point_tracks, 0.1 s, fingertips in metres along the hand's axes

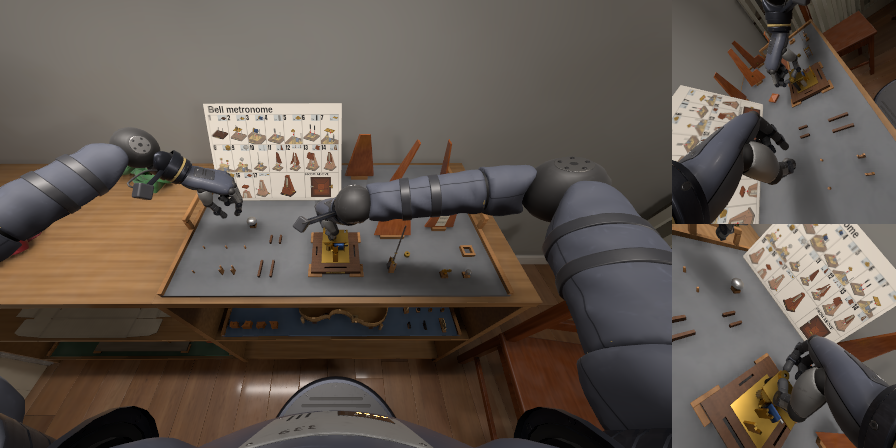R -25 21 642, 0 64 77, -43 -69 58, 3, tips 18 34 106, 18 59 107, 6 44 63, -10 42 57, -22 42 51. L -272 -28 598, 0 64 77, -96 20 -17, 7, tips 15 -31 124, 15 -63 125, 6 -44 74, -10 -40 66, -21 -39 60. Base. Head 0 50. Camera 1406, 0 -64 -77
0: (324.5, 199.4, 0.550)
1: (327.7, 233.7, 0.635)
2: (324.3, 227.7, 0.649)
3 thumb: (0.018, 0.034, 0.106)
4 index: (0.018, 0.059, 0.107)
5 middle: (0.006, 0.044, 0.063)
6 ring: (-0.010, 0.042, 0.057)
7 little: (-0.022, 0.042, 0.051)
10: (209.5, 174.5, 0.506)
11: (223.5, 212.9, 0.596)
12: (234.4, 210.9, 0.600)
13 thumb: (0.015, -0.031, 0.124)
14 index: (0.015, -0.063, 0.125)
15 middle: (0.006, -0.044, 0.074)
16 ring: (-0.010, -0.040, 0.066)
17 little: (-0.021, -0.039, 0.060)
base: (0.000, 0.000, 0.000)
head: (0.002, 0.873)

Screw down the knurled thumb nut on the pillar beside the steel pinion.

0: (324.3, 199.5, 0.550)
1: (325.7, 233.7, 0.636)
2: (326.1, 228.0, 0.648)
3 thumb: (0.018, 0.043, 0.101)
4 index: (0.019, 0.053, 0.103)
7 little: (-0.021, 0.041, 0.051)
10: (209.5, 174.5, 0.506)
11: (223.5, 213.0, 0.596)
12: (234.4, 210.9, 0.600)
13 thumb: (0.015, -0.032, 0.124)
14 index: (0.016, -0.063, 0.126)
17 little: (-0.021, -0.039, 0.059)
head: (0.004, 0.872)
